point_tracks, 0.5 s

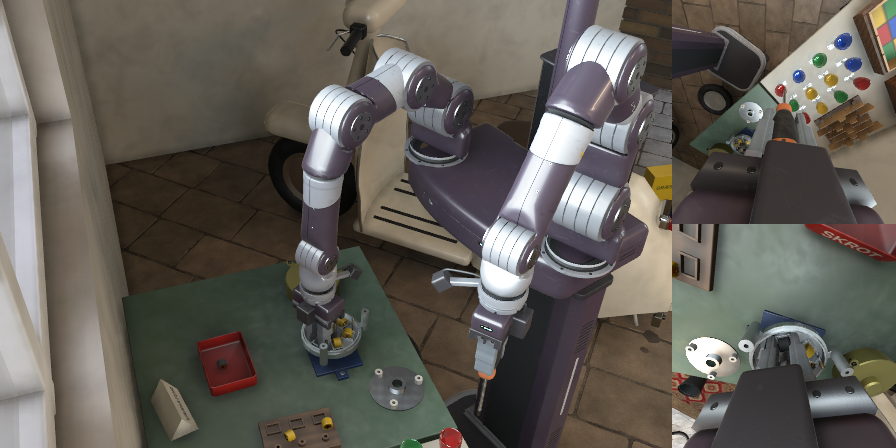R -34 228 1574, 0 77 64, -75 -43 51, 19. L 234 203 1190, 0 77 63, -51 54 -66, 30. Base. Camera 1246, 0 -77 -63
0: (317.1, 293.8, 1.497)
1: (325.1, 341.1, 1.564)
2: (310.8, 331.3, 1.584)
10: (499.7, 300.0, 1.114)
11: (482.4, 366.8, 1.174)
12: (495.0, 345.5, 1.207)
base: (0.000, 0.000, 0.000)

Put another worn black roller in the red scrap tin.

0: (317.7, 293.0, 1.498)
1: (323.7, 339.5, 1.567)
2: (312.4, 331.8, 1.583)
10: (500.2, 299.5, 1.114)
11: (484.0, 364.3, 1.177)
12: (494.2, 347.0, 1.204)
